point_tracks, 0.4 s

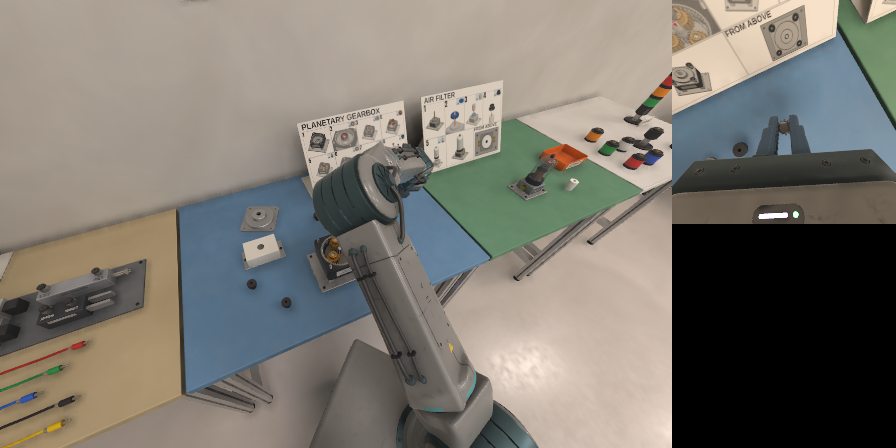R 197 -108 851, -2 18 98, 100 -4 2, 14. Base. Head 26 50. Camera 689, 0 -64 -77
0: (403.0, 178.7, 0.733)
1: (388.1, 191.2, 0.851)
2: (397.9, 190.9, 0.851)
base: (0.000, 0.000, 0.000)
head: (0.452, 0.873)

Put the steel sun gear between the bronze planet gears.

0: (390.8, 185.4, 0.646)
1: (375.8, 199.0, 0.762)
2: (382.2, 198.2, 0.764)
